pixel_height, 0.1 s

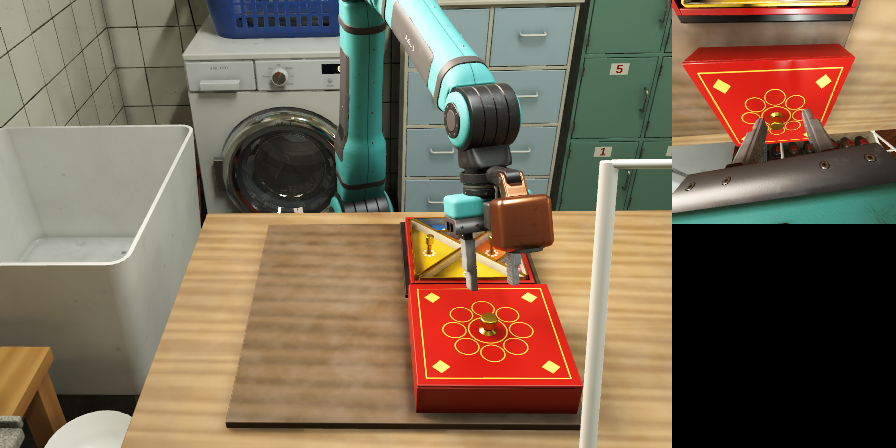R 198 589 756, 7 92 -39, 98 0 18, 48. Camera 705, -2 54 84, 100 3 0

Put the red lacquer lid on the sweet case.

R485290114499493500500
